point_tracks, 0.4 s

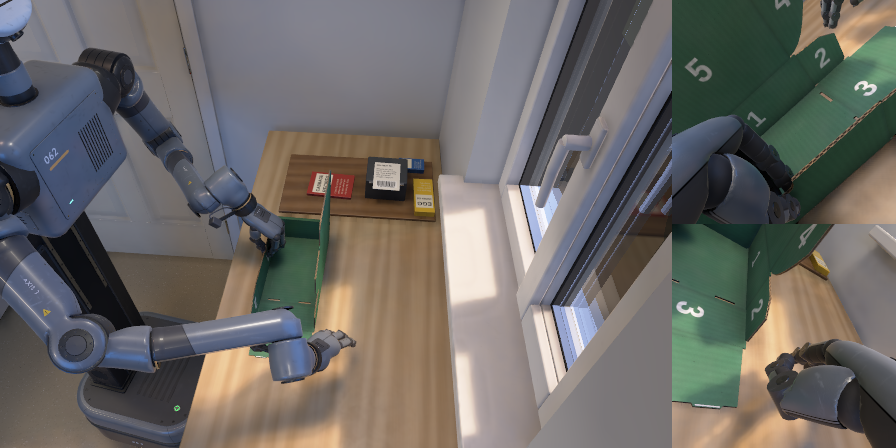R -40 312 1119, -2 68 73, 58 -59 56, 30, tips 47 81 89, 31 124 114, 6 132 118, -20 129 109. L -180 68 1314, -8 66 75, -97 -21 8, 0, tips 17 -39 123, 24 -54 124, 6 -53 123, -13 -50 121. Base. Camera 1896, 0 -67 -74
0: (316.6, 335.1, 1.032)
1: (310.4, 371.6, 1.105)
2: (324.0, 354.6, 1.134)
3: (0.047, 0.081, 0.089)
4: (0.031, 0.124, 0.114)
5: (0.006, 0.132, 0.118)
6: (-0.020, 0.129, 0.109)
10: (265.3, 218.4, 1.224)
11: (262.6, 248.3, 1.315)
12: (270.0, 249.9, 1.313)
13: (0.017, -0.039, 0.123)
14: (0.024, -0.054, 0.124)
15: (0.006, -0.053, 0.123)
16: (-0.013, -0.050, 0.121)
base: (0.000, 0.000, 0.000)

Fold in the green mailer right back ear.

0: (316.6, 335.6, 1.031)
1: (309.9, 372.6, 1.104)
2: (324.4, 354.5, 1.134)
3: (0.049, 0.081, 0.086)
4: (0.031, 0.127, 0.112)
5: (0.006, 0.140, 0.112)
6: (-0.021, 0.137, 0.103)
10: (265.7, 219.8, 1.228)
11: (262.4, 249.4, 1.318)
12: (269.8, 251.1, 1.317)
13: (0.020, -0.064, 0.111)
14: (0.023, -0.038, 0.118)
15: (0.006, -0.049, 0.121)
16: (-0.013, -0.045, 0.119)
